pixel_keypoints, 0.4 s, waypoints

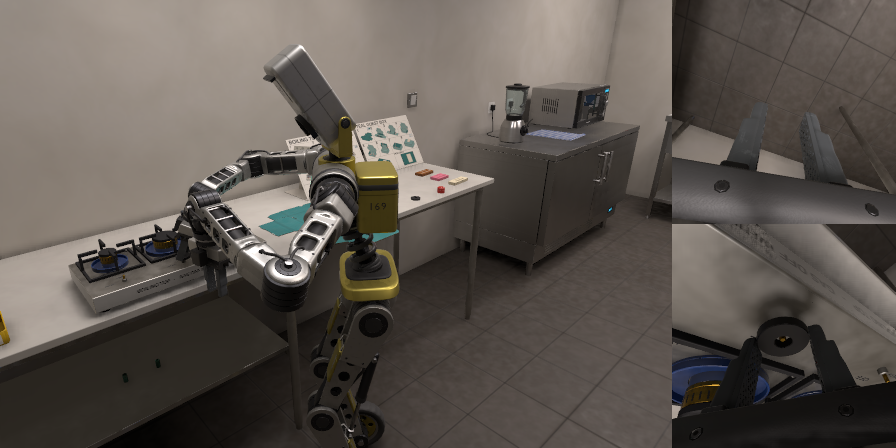R -478 91 1442, -38 86 35, 0 38 -93, 42. L -280 151 1087, 3 93 37, 78 21 -59, 30. Base. Camera 702, -3 -93 -37

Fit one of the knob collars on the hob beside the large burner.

R358499505350543501345554508 L375525500 B500500500
